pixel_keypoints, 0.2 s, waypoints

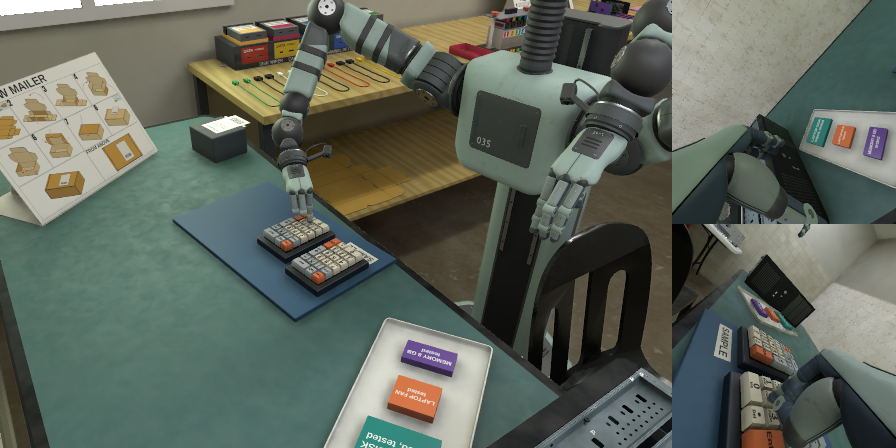R -58 -12 1169, 13 96 26, 14 24 -96, 0, tips 18 37 68, 15 40 104, 5 37 62, -9 33 56. L 293 -13 718, -1 84 55, 74 -36 57, 81, tips 13 10 103, 18 -89 104, 3 -89 105, -11 -90 102. Base. Camera 686, 2 -84 -55

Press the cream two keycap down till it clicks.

R464414505472494505472497505t500500500i500502500m500500500r500500500 L744357501739465501700505501 B500500500
